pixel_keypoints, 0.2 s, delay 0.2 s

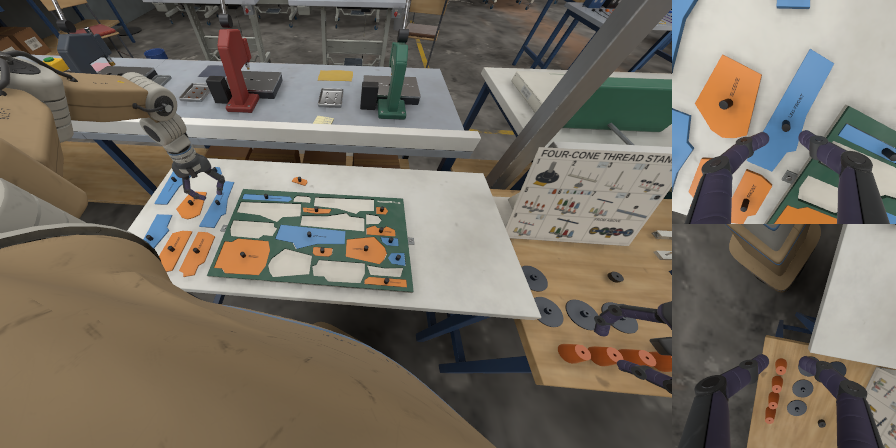R 462 204 369, 0 56 83, -8 -83 55, 34, tips 0 -26 146, 0 25 146. L -403 -97 720, 0 57 82, 91 -35 23, 33, tips 0 25 146, 0 -25 147. Base. Head 28 56. Camera 601, 0 -56 -83

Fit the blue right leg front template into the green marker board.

R870669499791714496764654503t500500500i500501500 L357414511383453508369460512t500500500i500500500 B500500500
